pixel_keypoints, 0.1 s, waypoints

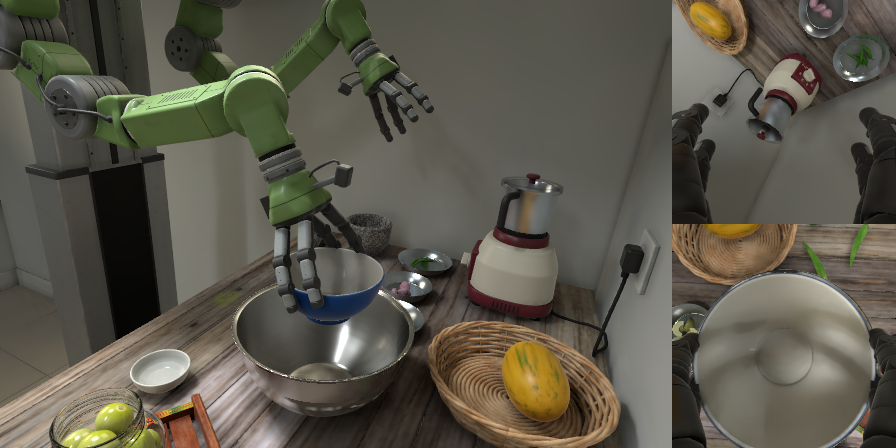R -8 72 568, 38 91 15, -39 30 -87, 126, tips 18 -78 144, 18 79 144, -18 79 143, -18 -79 143. L 146 -210 849, 53 85 5, -18 5 98, 126, tips 18 74 147, 18 -74 147, -18 -74 147, -18 74 147. Camera 457, 4 -94 -34

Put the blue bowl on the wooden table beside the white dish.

R457454503t499517506i500471508m500478508r500524508 L539272498558362500582332500
